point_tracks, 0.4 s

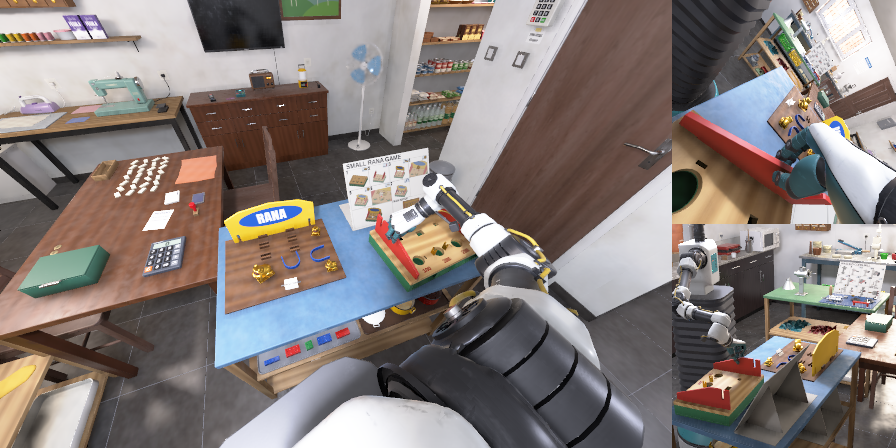R 214 51 818, -17 54 82, -91 24 -35, 4, tips 15 35 125, 25 54 126, 7 54 125, -10 43 56, -22 42 50. Base. Head -34 46. Camera 1560, 0 -70 -72
0: (408.3, 218.7, 0.719)
1: (396.4, 236.2, 0.822)
2: (391.1, 237.9, 0.813)
3: (0.015, 0.035, 0.125)
4: (0.025, 0.054, 0.126)
5: (0.007, 0.054, 0.125)
6: (-0.010, 0.043, 0.056)
7: (-0.022, 0.042, 0.050)
base: (0.000, 0.000, 0.000)
head: (-0.595, 0.795)

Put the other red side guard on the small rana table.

0: (408.4, 219.1, 0.720)
1: (397.4, 236.3, 0.824)
2: (390.4, 238.5, 0.813)
3: (0.015, 0.031, 0.125)
4: (0.026, 0.060, 0.128)
5: (0.006, 0.059, 0.126)
7: (-0.021, 0.041, 0.051)
head: (-0.592, 0.796)
